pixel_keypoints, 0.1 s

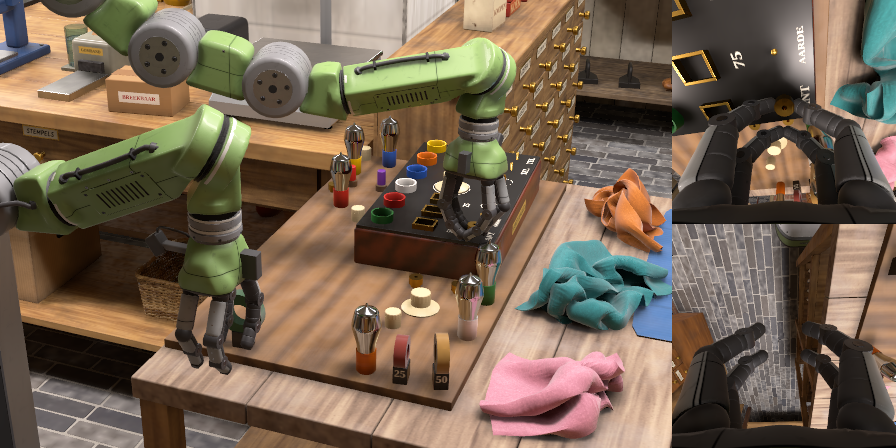R -134 146 1257, 0 90 43, 38 -40 84, 40, tips 18 -28 146, 18 28 146, -18 28 146, -18 -28 146. L 208 7 1663, -3 93 37, 85 22 -48, 15, tips 18 16 146, 18 -15 146, -18 -5 146, -18 5 145. Base. Camera 821, 0 -90 -43

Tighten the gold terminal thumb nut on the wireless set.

R381548500374704499399663502t500500500i500500500m500500500r500500500 L638396500644509499620501501t500501500i500499500m500499500r500501500 B500500500
